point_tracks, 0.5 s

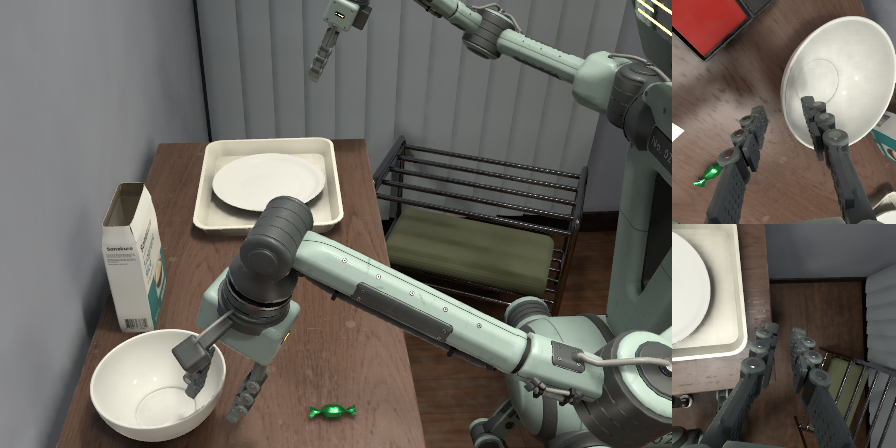R -37 -298 1309, -39 68 62, 21 -59 78, 15. L -128 184 743, -32 70 64, -87 -49 10, 40. Camera 1443, 0 -83 -56
0: (340.0, 13.5, 1.234)
1: (313.5, 71.7, 1.296)
2: (317.7, 64.1, 1.323)
10: (242.9, 324.6, 0.667)
11: (194.0, 377.5, 0.746)
12: (240.7, 405.7, 0.740)

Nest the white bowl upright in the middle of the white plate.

0: (340.1, 13.5, 1.235)
1: (313.6, 71.7, 1.296)
2: (317.7, 64.1, 1.323)
10: (240.0, 329.8, 0.673)
11: (207.0, 390.9, 0.750)
12: (222.4, 400.2, 0.748)
